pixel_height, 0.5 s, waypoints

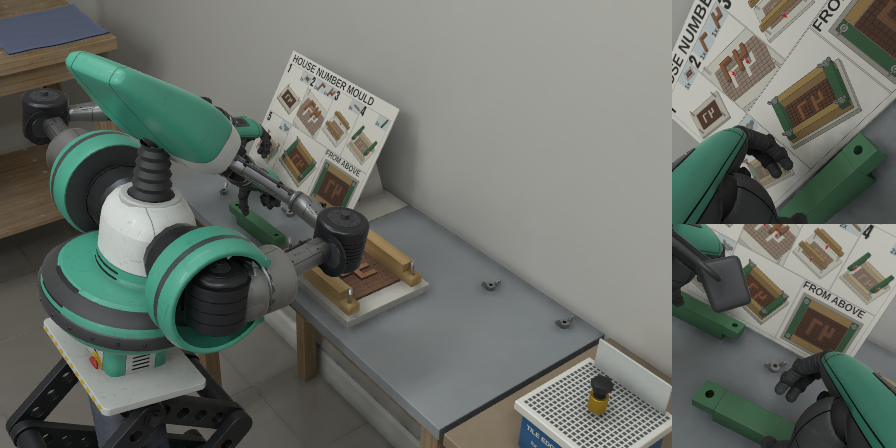R -171 1012 1626, -16 97 20, 78 0 62, 44, tips 15 18 124, 24 76 126, 6 76 125, -10 40 66, -21 39 60. L -202 1015 1856, 0 95 33, -80 20 -56, 45, tips 15 -17 124, 24 -77 125, 6 -76 125, -10 -40 66, -21 -39 59. Base. Camera 1089, 0 55 84, 100 0 0

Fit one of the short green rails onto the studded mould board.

R256220037500500500501t500500500i500500500m500500500r500500500l500500500 L253171034500500500501t500500500m500499500r500501499l500500499 B500500500
